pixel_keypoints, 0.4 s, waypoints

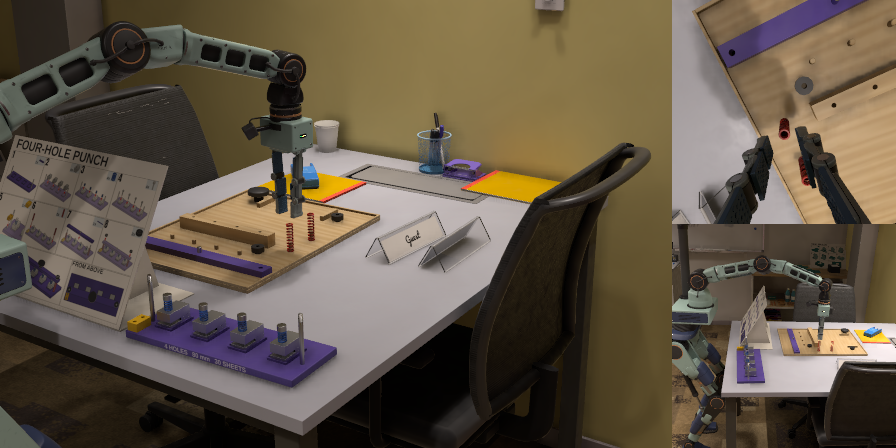R -96 -39 2029, 2 94 33, -72 -22 66, 31. Base. Camera 762, -2 -94 -34

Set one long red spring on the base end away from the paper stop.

R450395502461483502444475502 B500500500
